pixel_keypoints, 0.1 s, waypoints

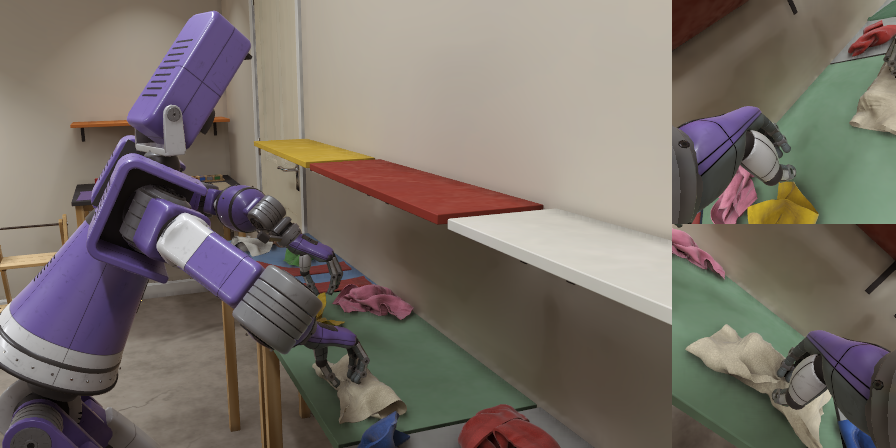R 15 297 1272, 22 93 28, 89 -31 32, 19, tips 15 30 124, 21 63 125, 4 63 125, -13 63 121. L -31 155 1552, 16 97 20, -98 13 14, 20, tips 15 -29 125, 21 -64 125, 4 -64 125, -13 -65 122. Base. Camera 605, -2 -98 -22

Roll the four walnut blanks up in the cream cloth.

R495646500499734500513725499t500500499i499500500m501500500r500496500 L478523500477597500496594499t500500499i500499500m500500500r500500500 B500500500
